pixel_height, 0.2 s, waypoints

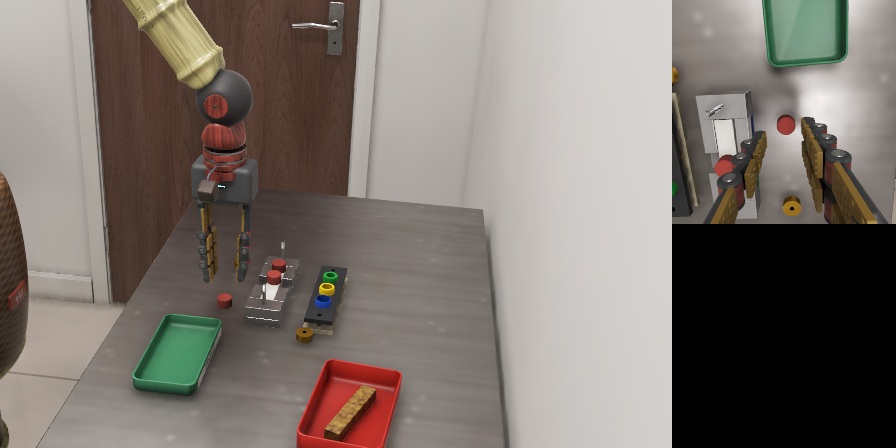R -139 674 1187, 0 100 0, -99 1 15, 37. Camera 747, 2 45 90, 100 -5 0

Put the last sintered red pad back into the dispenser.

R224277051500500500500
